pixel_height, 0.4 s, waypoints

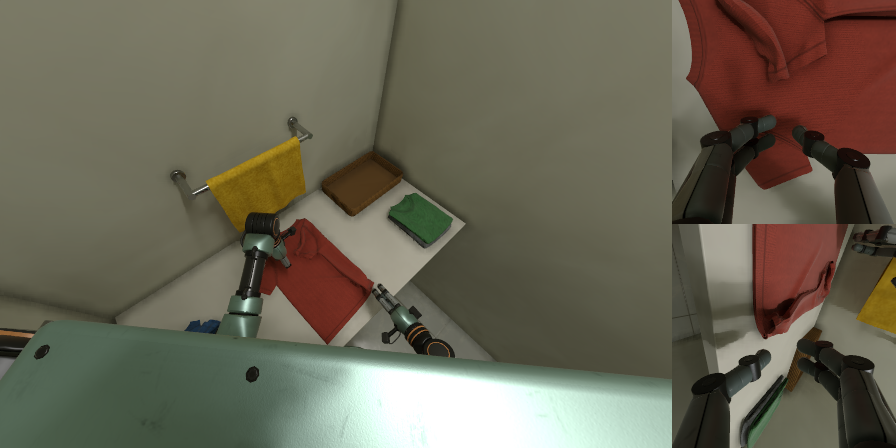R 145 720 203, -40 46 79, -53 -82 21, 28, tips 0 -23 145, 12 22 146, -12 22 146. L -189 726 324, 0 100 4, 66 3 -75, 17, tips 0 18 145, 12 -17 146, -12 -17 146. Base. Head 5 57. Camera 790, 0 84 54, 100 0 0

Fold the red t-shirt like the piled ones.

R380292070500500500501t500500500i500500500m500500500 L276261082495500500501t500501500i500499500m500500500 B500500500
